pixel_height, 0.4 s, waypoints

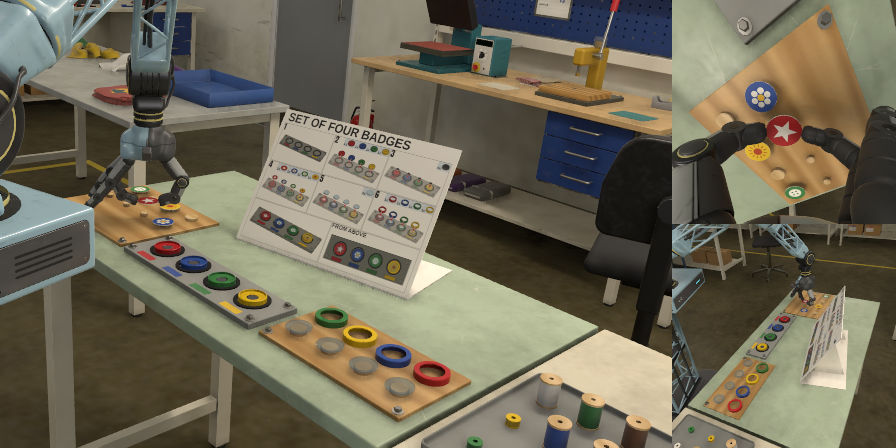R -358 575 1612, 0 100 1, -99 1 -14, 42, tips 0 -33 158, 30 116 164, 0 32 160, -30 118 162. Camera 615, 3 34 94, 100 -9 0

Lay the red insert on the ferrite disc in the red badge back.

R156222039499500500497t500501500i500504496m500499500r500500500
